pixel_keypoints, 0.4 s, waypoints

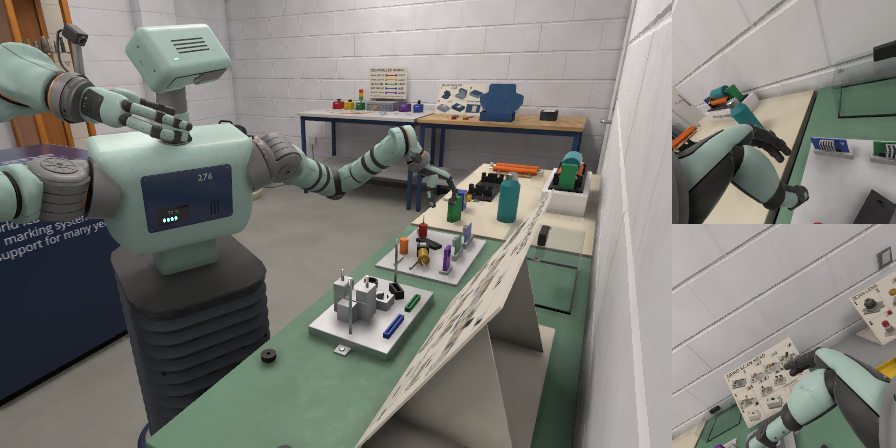R -222 -144 587, 81 8 58, 49 44 -75, 81, tips 13 -10 103, 18 89 104, 3 90 105. L 291 -58 1157, 10 99 8, -96 12 -25, 42, tips 13 -12 104, 20 -66 105, 5 -67 105. Base. Camera 469, -2 -93 -36

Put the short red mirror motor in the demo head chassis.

R240310500 L577400512572468510593462518t500500500i500500500m500500500
